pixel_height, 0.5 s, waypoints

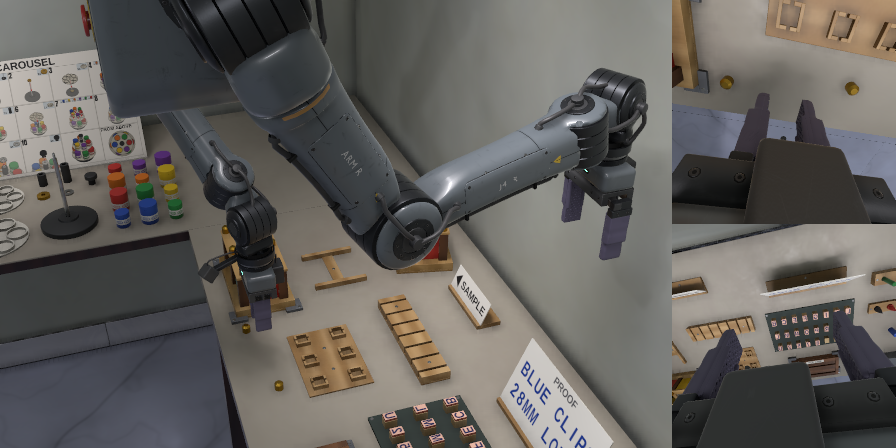R 352 667 1005, 0 100 0, 29 0 -96, 94. L -162 949 1172, 0 100 0, 29 0 -96, 30. Base. Camera 1035, -1 54 84, 100 3 0

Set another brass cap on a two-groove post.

R589230368 L276368040500500500500 B500500500
